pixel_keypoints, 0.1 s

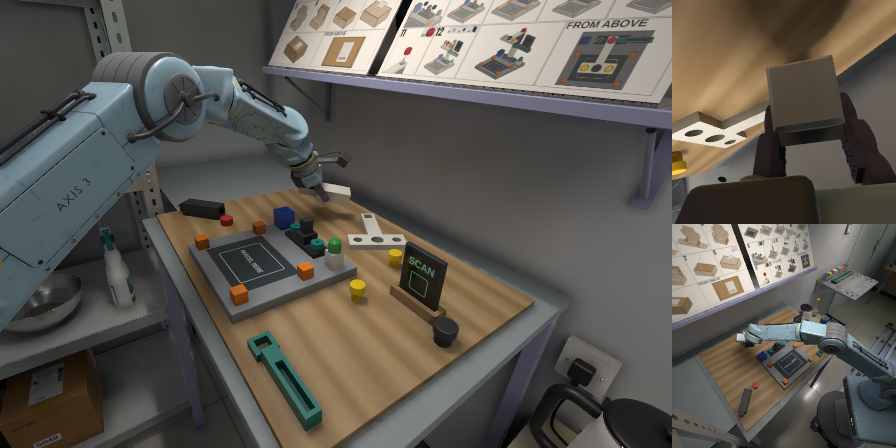R -28 -70 831, 42 66 62, -5 -67 74, 33. Camera 392, 5 -89 -44

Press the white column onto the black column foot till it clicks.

R468388441484458467486439455
